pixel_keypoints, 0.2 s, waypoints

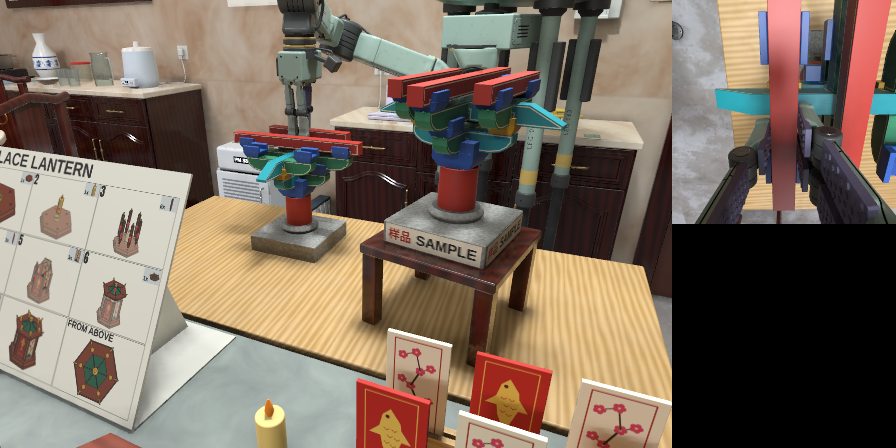R -69 -199 946, 0 92 39, -44 35 -82, 19. Base. Camera 421, -2 -92 -39

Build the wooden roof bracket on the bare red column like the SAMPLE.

R464267502469356498462360506
